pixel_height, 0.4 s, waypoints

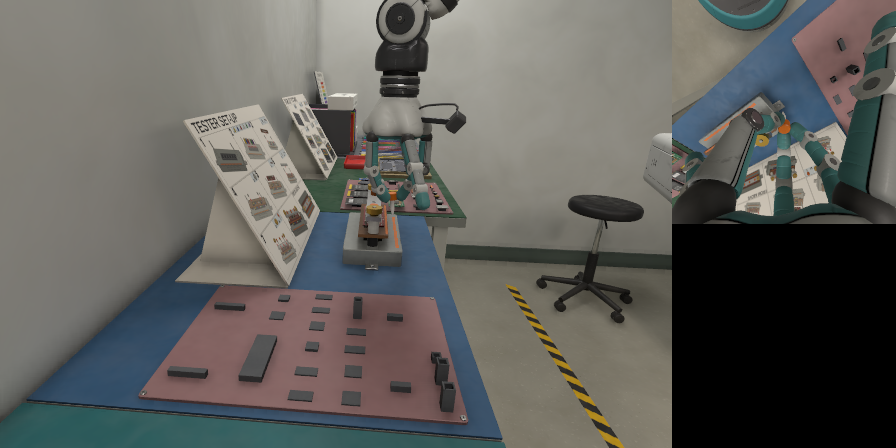R 96 172 669, 0 100 -1, -100 0 9, 12, tips 0 -12 147, 113 -36 129, 8 12 148, -9 12 148, -113 -37 129. Camera 322, 1 32 95, 100 -2 0

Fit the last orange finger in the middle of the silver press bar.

R377172152501500500488t500508496i500500500m495494496r505494496l501500501
